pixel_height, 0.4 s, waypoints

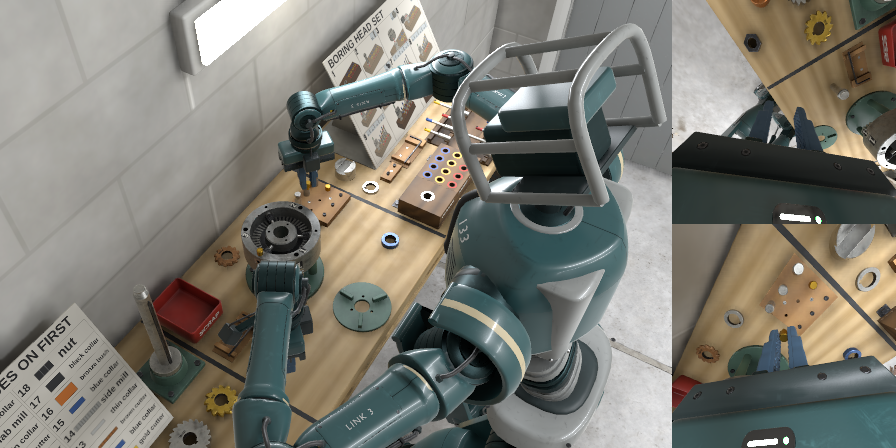R -67 1110 1080, 0 100 3, 94 -1 34, 12. L -87 1018 589, 0 100 0, -25 0 97, 30. Base. Camera 1219, 0 76 65, 100 0 0

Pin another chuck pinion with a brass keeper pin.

R279183172499490499488 L285355202 B500500500
